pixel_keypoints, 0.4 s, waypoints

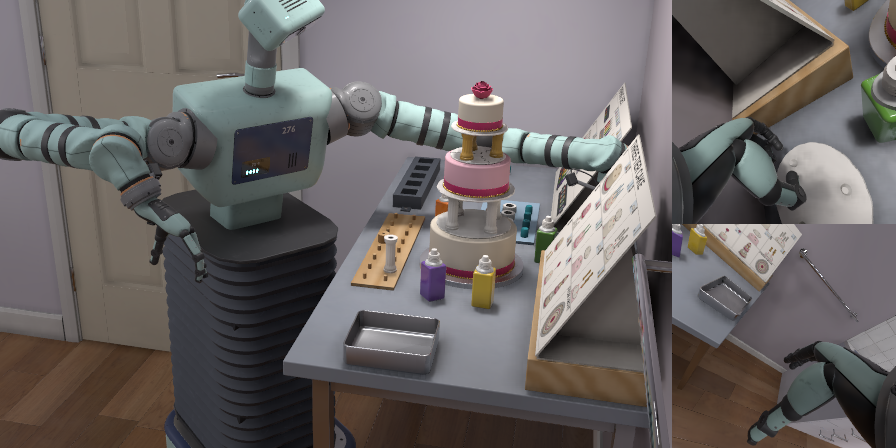R -254 68 1404, 0 92 38, 85 20 -49, 81, tips 13 -10 103, 18 89 104, 3 90 105. L 568 59 1866, -2 80 60, -9 -60 79, 21, tips 13 -16 91, 14 -63 91, 6 -36 62. Base. Camera 813, 0 -92 -39

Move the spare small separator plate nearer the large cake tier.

R337457500t500500500i500500500m500500500 L776488501761545503768566500t500499500i500501500m500500500 B500500500
